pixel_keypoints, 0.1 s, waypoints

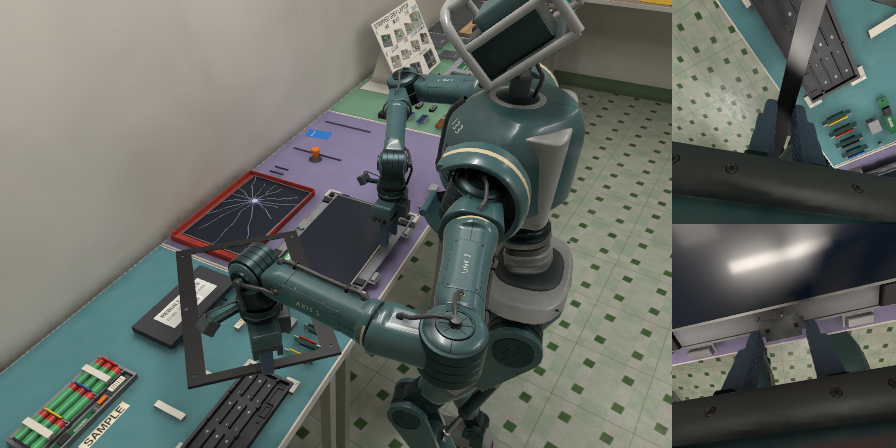R 132 28 1409, 1 80 60, 47 -54 70, 43. L -117 232 952, 1 80 60, -27 -57 77, 16. Base. Camera 937, -1 -80 -60

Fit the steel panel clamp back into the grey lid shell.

R551460493544528496553510491 L424628500429697494431710506 B500500500
